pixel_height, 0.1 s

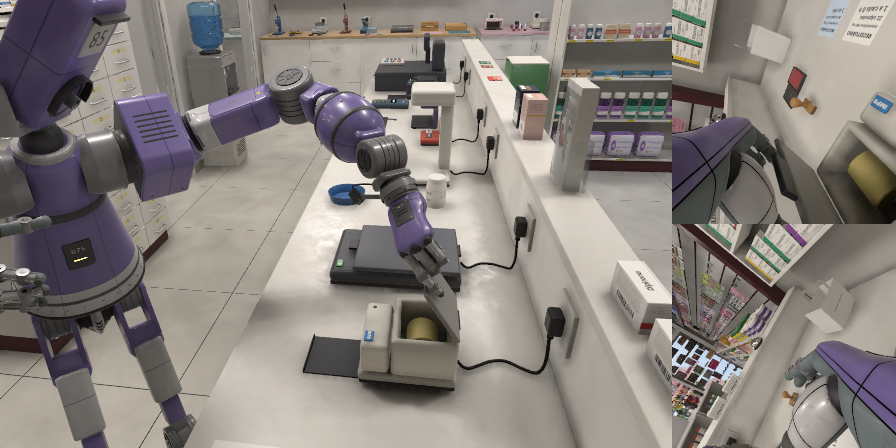R -375 288 511, 91 15 40, 36 21 -91, 96, tips 15 -12 123, 21 106 124, 4 106 125, -13 107 122. L 151 450 674, 58 81 -9, 16 -1 99, 46, tips 15 -5 124, 15 -88 125, 6 -43 74, -10 -41 66. Camera 649, -2 46 89, 100 4 0

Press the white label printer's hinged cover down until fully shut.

R037250360500500500500 L414286172502500509501t500500500i500500500m500499499r500500500
